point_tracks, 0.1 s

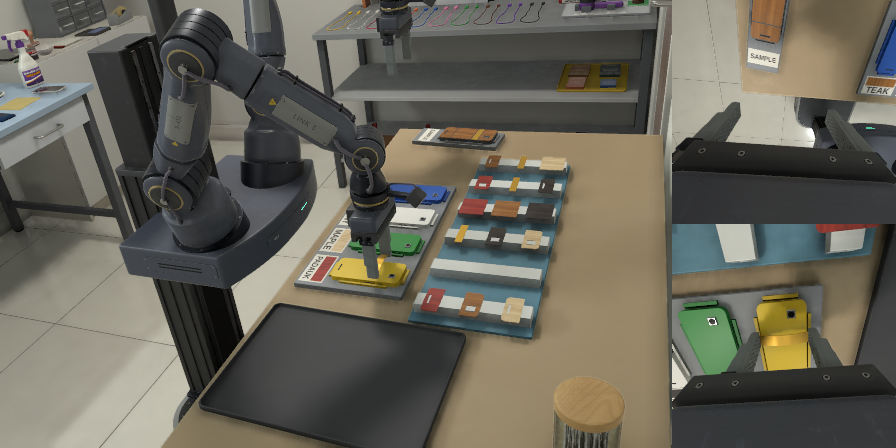R 79 68 1204, 14 86 50, -38 51 -77, 61. L 156 -398 1610, 14 86 50, -38 51 -77, 110. Base. Camera 712, -14 -86 -50
0: (370.7, 202.8, 1.144)
1: (385.2, 248.0, 1.235)
2: (370.9, 272.3, 1.172)
10: (394.2, 11.2, 1.550)
11: (390.5, 69.7, 1.560)
12: (406.5, 52.7, 1.660)
base: (0.000, 0.000, 0.000)

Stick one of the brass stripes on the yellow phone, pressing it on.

0: (371.1, 205.2, 1.147)
1: (385.5, 250.1, 1.238)
2: (371.3, 274.5, 1.175)
